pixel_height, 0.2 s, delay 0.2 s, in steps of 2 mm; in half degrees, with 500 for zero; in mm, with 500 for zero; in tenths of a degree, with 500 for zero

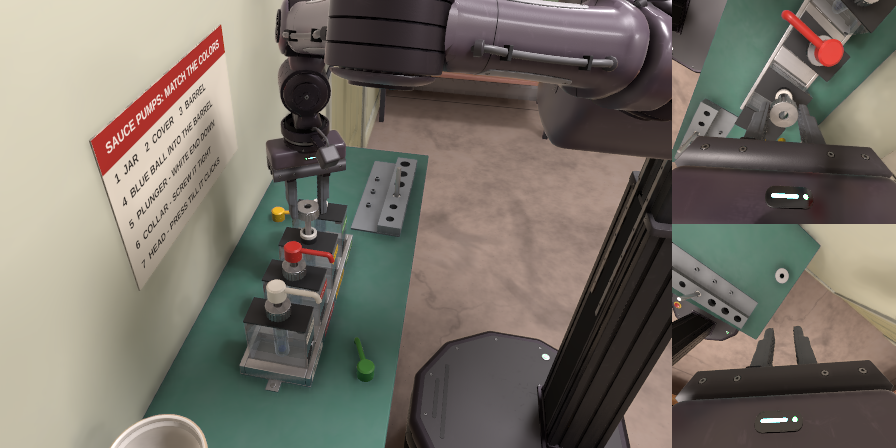R 47 442 1153, -1 100 -1, -47 0 88, 25. L -44 520 679, 0 100 0, -95 -1 -31, 36. Base. Camera 1434, 0 63 77, 100 0 0

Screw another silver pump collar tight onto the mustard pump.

R356047496 L307214449500500500494 B500500500
